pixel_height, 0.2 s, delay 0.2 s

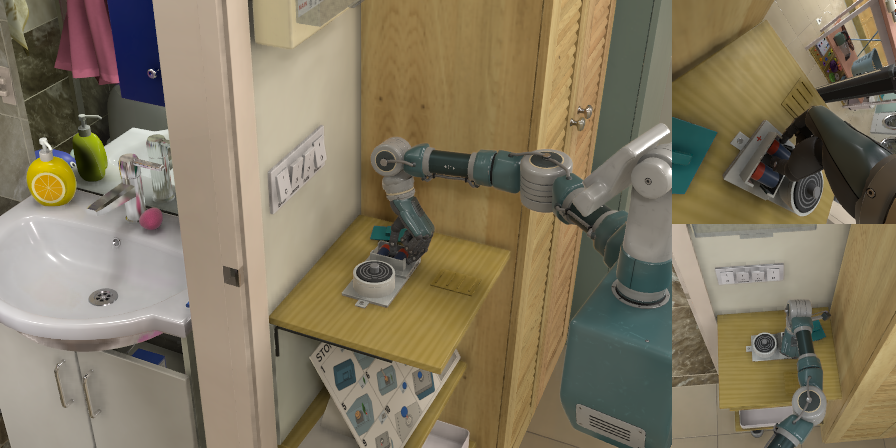R 126 1119 1660, -36 93 -6, 86 30 -41, 14, tips 16 25 124, 16 64 125, 7 45 62, -10 43 56, -22 42 51. Base. Camera 1155, -1 53 85, 100 1 0

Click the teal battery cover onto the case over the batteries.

R402250047500500500501t500500500i500501500m500500500r500500500l500500500 B500500500
